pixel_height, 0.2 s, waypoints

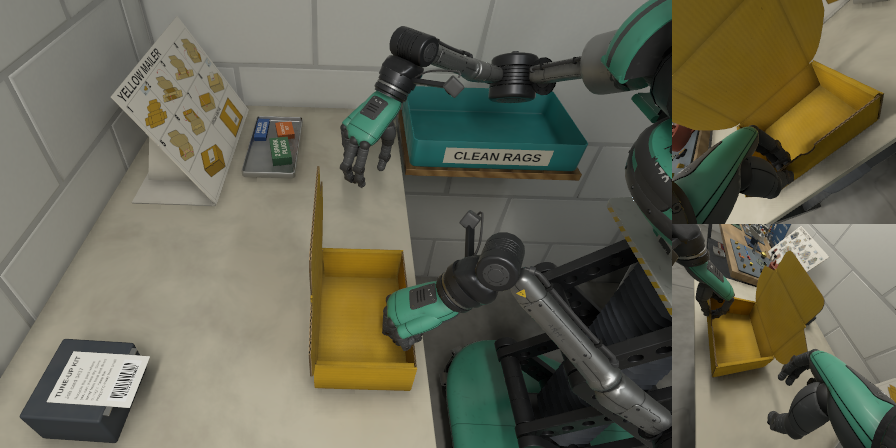R 70 490 648, 2 100 1, -73 2 -68, 45, tips 15 17 125, 23 76 125, 6 77 125, -10 40 66, -21 39 59. L 126 614 387, 9 100 0, 99 -9 -7, 0, tips 15 -40 124, 22 -52 124, 6 -51 125, -10 -43 56, -22 -42 51. Base. Camera 670, 1 69 72, 100 -2 0

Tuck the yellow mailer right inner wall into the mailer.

R367170177499499500499t500500500i500500500m500500500r501500500l500500498 L407331053499501498500t507458475i497518491m498520488r500501500l501501501 B530416499
